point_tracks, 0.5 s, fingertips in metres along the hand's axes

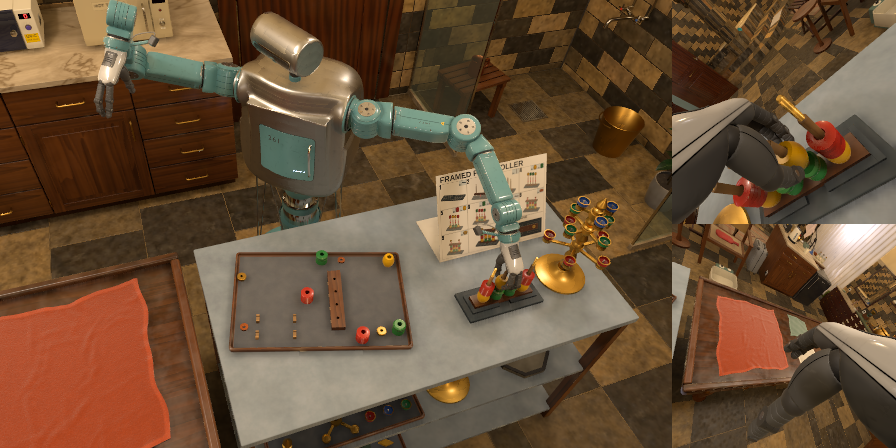R -591 -335 1533, -7 66 75, -35 69 -64, 96, tips 15 -12 123, 21 106 124, 4 106 125. L 510 172 1720, -8 66 74, -40 -70 59, 31, tips 15 -23 124, 24 -68 125, 6 -68 125. Base. Camera 2281, 7 -66 -75
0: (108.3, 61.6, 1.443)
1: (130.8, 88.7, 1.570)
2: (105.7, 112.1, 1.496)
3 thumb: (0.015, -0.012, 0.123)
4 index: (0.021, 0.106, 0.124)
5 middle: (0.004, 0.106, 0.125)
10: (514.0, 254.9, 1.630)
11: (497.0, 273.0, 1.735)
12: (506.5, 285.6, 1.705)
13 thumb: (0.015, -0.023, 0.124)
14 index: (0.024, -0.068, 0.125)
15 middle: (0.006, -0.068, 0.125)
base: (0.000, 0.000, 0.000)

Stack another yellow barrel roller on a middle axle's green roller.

0: (108.2, 61.6, 1.443)
1: (130.8, 88.7, 1.570)
2: (105.7, 112.0, 1.496)
10: (512.4, 258.0, 1.642)
11: (496.9, 277.6, 1.742)
12: (503.7, 286.6, 1.720)
13 thumb: (0.017, -0.038, 0.120)
14 index: (0.023, -0.060, 0.123)
15 middle: (0.006, -0.062, 0.123)
